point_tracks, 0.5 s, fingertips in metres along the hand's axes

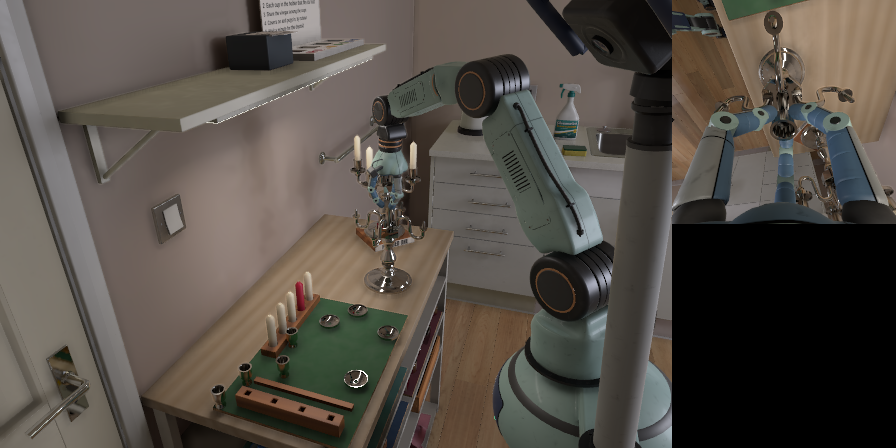R 141 -59 1311, 2 90 44, -44 -39 81, 21, tips 0 -18 145, 15 6 147, -17 14 146. Base. Camera 775, -4 -90 -43
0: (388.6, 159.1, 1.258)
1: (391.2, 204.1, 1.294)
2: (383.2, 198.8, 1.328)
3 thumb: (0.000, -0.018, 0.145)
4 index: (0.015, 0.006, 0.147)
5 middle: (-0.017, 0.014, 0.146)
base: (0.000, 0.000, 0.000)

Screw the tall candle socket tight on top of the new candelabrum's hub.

0: (390.2, 158.7, 1.258)
1: (386.0, 202.6, 1.302)
2: (391.1, 199.5, 1.320)
3 thumb: (0.000, -0.008, 0.141)
4 index: (-0.005, 0.002, 0.137)
5 middle: (-0.005, -0.001, 0.138)
